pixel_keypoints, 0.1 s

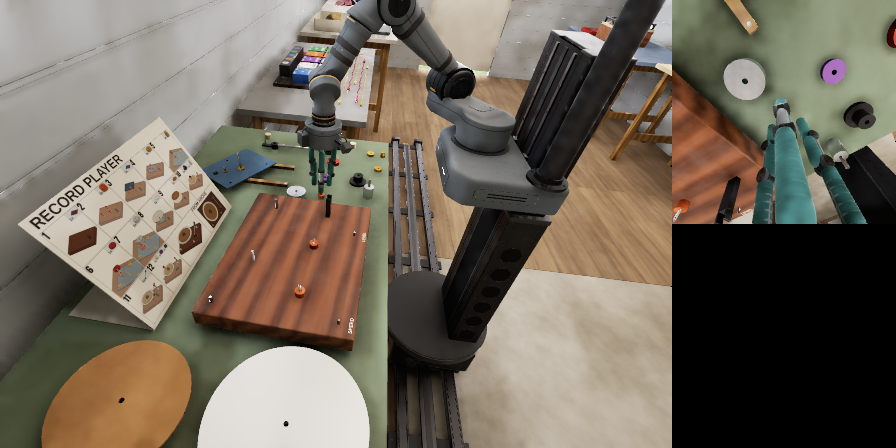R -45 -124 1051, -5 76 65, 2 -65 76, 38. Base. Camera 651, 6 -75 -66

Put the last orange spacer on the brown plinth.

R486390505 B500500500
